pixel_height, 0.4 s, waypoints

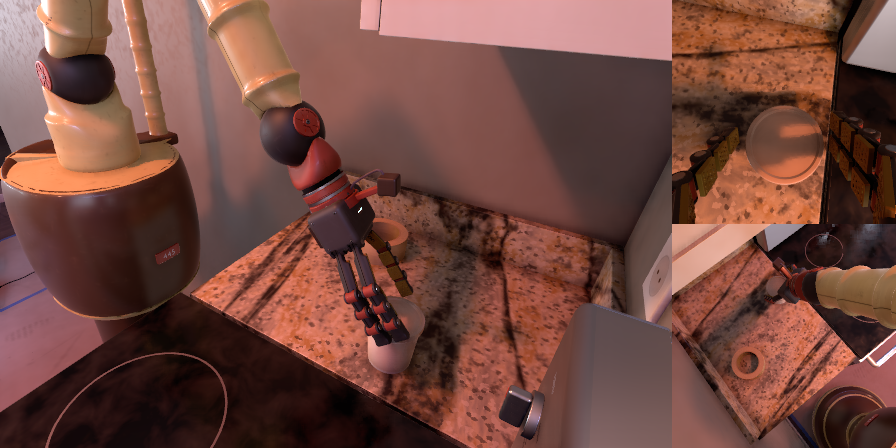R 98 376 404, 53 81 -26, -32 -9 -94, 97. Camera 474, 2 51 86, 100 -3 0

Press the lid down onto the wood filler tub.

R374280131500498500517
